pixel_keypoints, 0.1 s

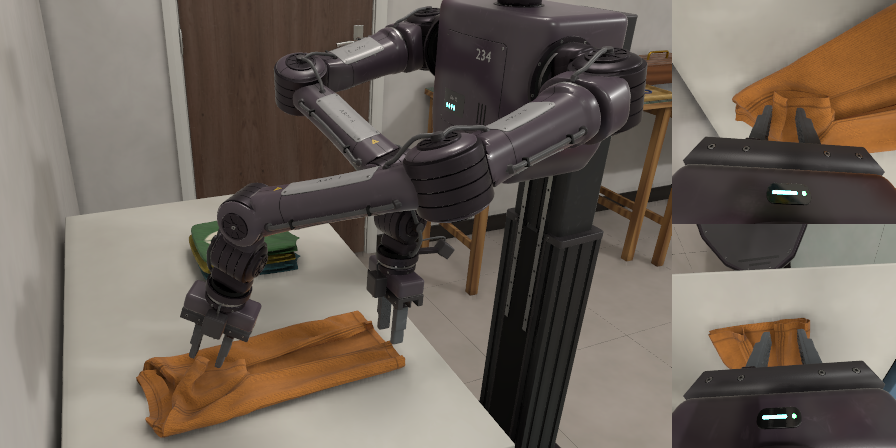R 94 181 1060, -4 92 39, 40 38 -83, 37. L -209 212 1001, -33 81 49, 93 36 3, 34. Base. Camera 685, 1 -90 -44

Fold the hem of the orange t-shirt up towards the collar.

R559544494544623496561651492 L390601494390694494357675494 B500500500
